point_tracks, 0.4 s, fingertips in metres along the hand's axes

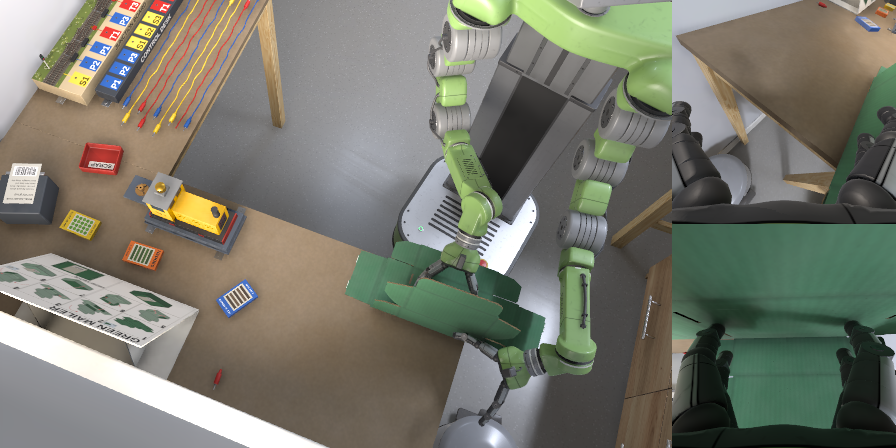R 271 185 1479, -29 90 31, 93 34 -12, 126, tips 18 -74 147, 18 75 146, -18 74 147, -18 -74 147. L 305 362 1392, -84 33 43, -26 -94 21, 126, tips 19 100 128, 18 -100 130, -18 -101 130, -18 96 134. Base. Camera 2281, 2 -38 -92
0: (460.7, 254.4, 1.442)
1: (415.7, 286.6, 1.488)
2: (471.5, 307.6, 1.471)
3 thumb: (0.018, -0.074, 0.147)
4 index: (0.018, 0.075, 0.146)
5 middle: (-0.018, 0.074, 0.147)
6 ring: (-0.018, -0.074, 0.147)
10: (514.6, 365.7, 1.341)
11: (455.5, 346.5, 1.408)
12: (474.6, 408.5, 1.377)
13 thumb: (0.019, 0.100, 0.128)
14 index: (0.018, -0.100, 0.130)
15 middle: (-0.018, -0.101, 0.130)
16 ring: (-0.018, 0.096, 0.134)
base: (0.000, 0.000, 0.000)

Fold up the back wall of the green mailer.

0: (459.7, 255.4, 1.448)
1: (416.4, 288.0, 1.495)
2: (469.1, 307.7, 1.478)
3 thumb: (0.021, -0.068, 0.149)
4 index: (0.018, 0.070, 0.148)
10: (515.7, 347.3, 1.354)
11: (458.4, 332.0, 1.432)
12: (481.9, 391.0, 1.404)
13 thumb: (0.018, 0.101, 0.127)
14 index: (0.018, -0.102, 0.129)
15 middle: (-0.018, -0.102, 0.128)
16 ring: (-0.018, 0.109, 0.123)
